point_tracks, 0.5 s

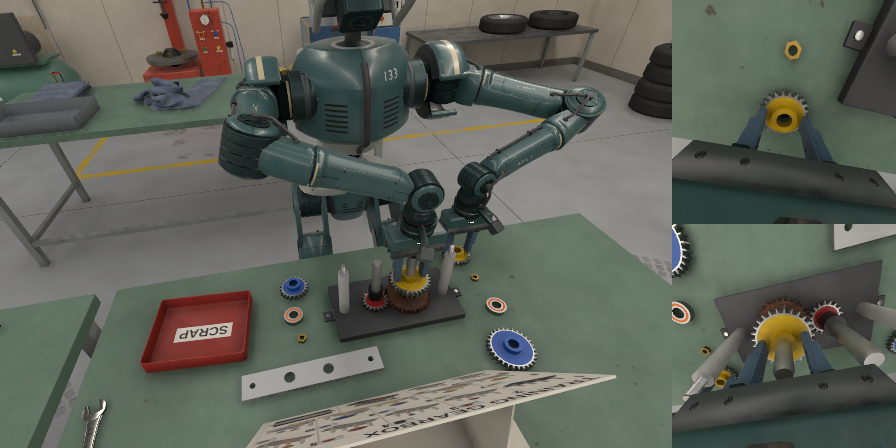R 158 104 734, 3 78 62, -97 16 -16, 47. L 312 64 886, 2 78 63, -98 15 -15, 47. Base. Camera 1443, -3 -78 -62
0: (415.6, 228.4, 0.659)
1: (423.6, 269.0, 0.739)
2: (394.2, 274.7, 0.729)
10: (466.4, 210.5, 0.811)
11: (444.2, 250.0, 0.881)
12: (468.2, 245.9, 0.891)
base: (0.000, 0.000, 0.000)

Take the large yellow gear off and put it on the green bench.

0: (415.6, 228.4, 0.659)
1: (413.5, 271.0, 0.736)
2: (404.5, 272.7, 0.732)
10: (466.4, 210.3, 0.811)
11: (444.2, 249.9, 0.881)
12: (468.2, 245.7, 0.891)
